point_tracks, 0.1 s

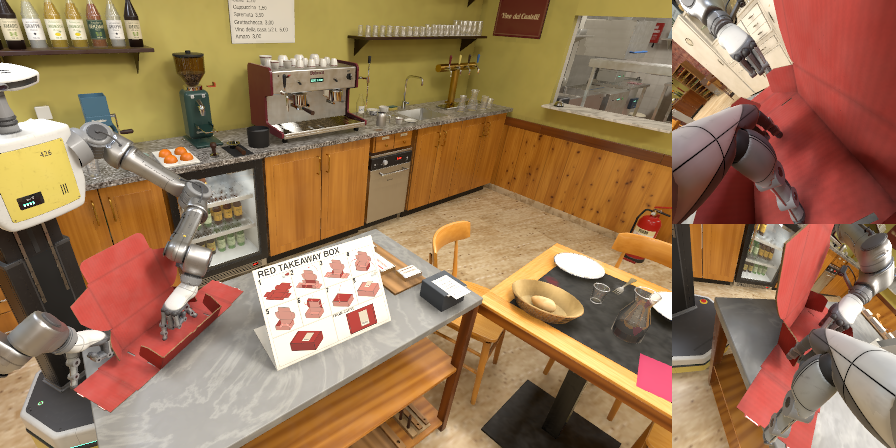R -661 387 1043, -7 91 40, 34 -36 87, 73, tips 9 -10 133, 17 112 134, 7 47 80, -11 44 72. L -512 330 1245, -5 89 45, 43 -39 81, 74, tips 8 14 131, 17 -106 136, 7 -47 80, -11 -44 71. Base. Camera 1723, 3 -87 -49
0: (83.1, 330.2, 0.994)
1: (75.8, 377.6, 1.002)
2: (106.6, 354.2, 1.083)
3: (0.009, -0.010, 0.133)
4: (0.017, 0.112, 0.134)
5: (0.007, 0.047, 0.080)
6: (-0.011, 0.044, 0.072)
10: (171.7, 294.9, 1.190)
11: (187.9, 316.1, 1.283)
12: (165.7, 333.7, 1.207)
13: (0.008, 0.014, 0.131)
14: (0.017, -0.106, 0.136)
15: (0.007, -0.047, 0.080)
16: (-0.011, -0.044, 0.071)
base: (0.000, 0.000, 0.000)

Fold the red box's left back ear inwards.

0: (97.2, 324.4, 1.010)
1: (90.6, 371.5, 1.016)
2: (118.9, 348.5, 1.099)
4: (0.016, 0.113, 0.134)
6: (-0.011, 0.043, 0.071)
10: (172.7, 295.9, 1.195)
11: (188.4, 317.0, 1.287)
12: (167.1, 334.1, 1.213)
14: (0.017, -0.098, 0.137)
16: (-0.011, -0.044, 0.072)
